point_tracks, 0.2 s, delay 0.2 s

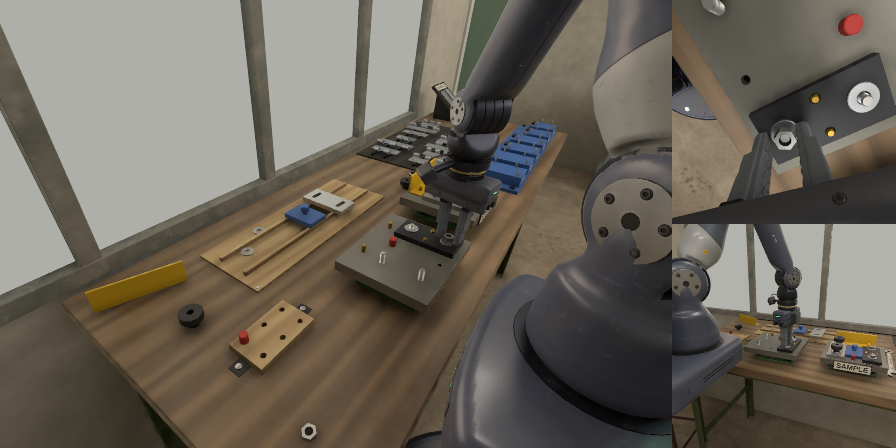R 211 18 637, -2 84 54, -69 -40 60, 24. Base. Camera 438, 2 -84 -54
0: (463.4, 172.9, 0.572)
1: (459.7, 237.7, 0.624)
2: (438.6, 227.7, 0.650)
base: (0.000, 0.000, 0.000)

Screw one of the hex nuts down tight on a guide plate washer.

0: (463.4, 172.7, 0.572)
1: (454.4, 234.3, 0.632)
2: (443.4, 230.5, 0.642)
